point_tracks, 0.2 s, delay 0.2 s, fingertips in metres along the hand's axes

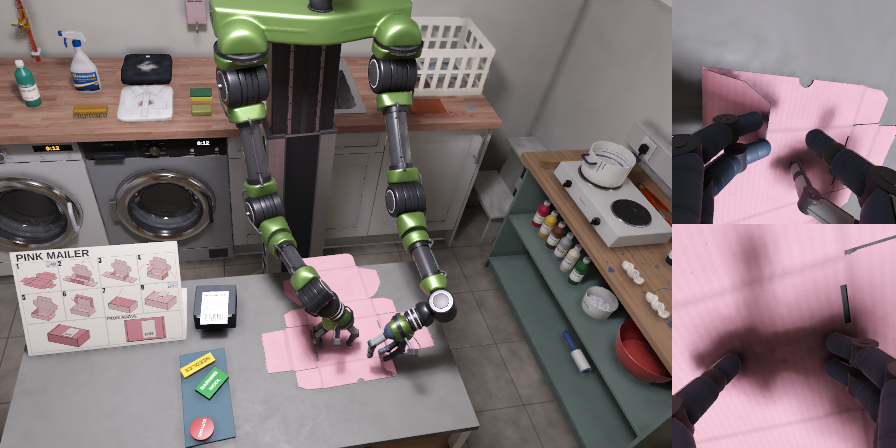R -5 349 1548, -10 71 70, -99 -3 -11, 69, tips 0 -44 146, 12 42 147, -12 41 147. L 120 367 1477, -48 71 52, -82 -16 -55, 31, tips 0 26 146, 12 -25 147, -12 -17 145. Base. Camera 1354, 9 -71 -70
0: (337.3, 317.3, 1.464)
1: (348.1, 340.8, 1.552)
2: (318.3, 340.7, 1.543)
3 thumb: (0.000, -0.044, 0.146)
4 index: (0.012, 0.042, 0.147)
5 middle: (-0.012, 0.041, 0.147)
10: (400.7, 327.1, 1.415)
11: (370.6, 352.5, 1.463)
12: (384.4, 352.9, 1.491)
13 thumb: (0.000, 0.026, 0.146)
14 index: (0.012, -0.025, 0.147)
15 middle: (-0.012, -0.017, 0.145)
base: (0.000, 0.000, 0.000)

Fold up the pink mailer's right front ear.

0: (337.1, 318.6, 1.469)
1: (348.5, 342.0, 1.558)
2: (317.1, 341.8, 1.548)
3 thumb: (0.000, -0.047, 0.146)
4 index: (0.012, 0.044, 0.147)
5 middle: (-0.012, 0.043, 0.148)
10: (388.0, 333.4, 1.439)
11: (360.9, 361.3, 1.484)
12: (376.8, 360.7, 1.514)
13 thumb: (0.000, 0.027, 0.145)
14 index: (0.012, -0.025, 0.146)
15 middle: (-0.012, -0.030, 0.147)
